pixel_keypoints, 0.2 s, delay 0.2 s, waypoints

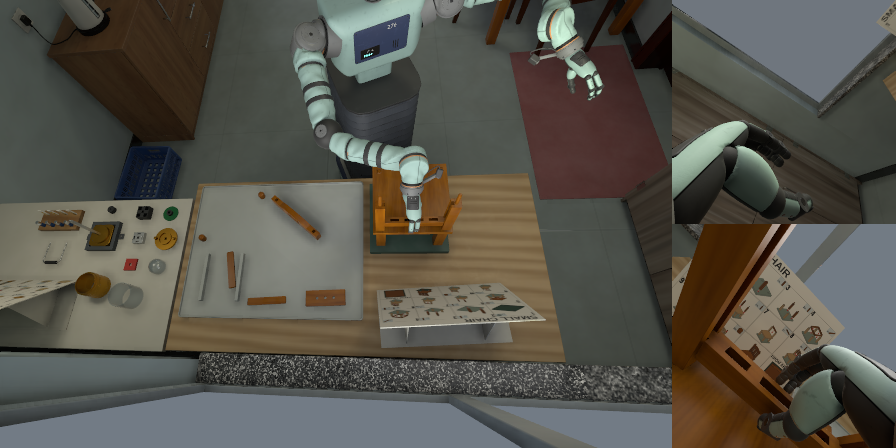R 239 -7 1054, 14 40 90, -9 92 -39, 35, tips 13 15 104, 18 64 105, 3 63 105. L 698 -372 974, 45 58 68, -38 -57 73, 43, tips 12 -11 105, 17 -67 106, 4 -67 106. Base. Camera 2007, -12 -37 -92

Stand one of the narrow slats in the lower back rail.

R580464485577482485576502488t500500500i499500500m500500500 L745246499733299500753308500t500500500i499500500m500500500 B500500501
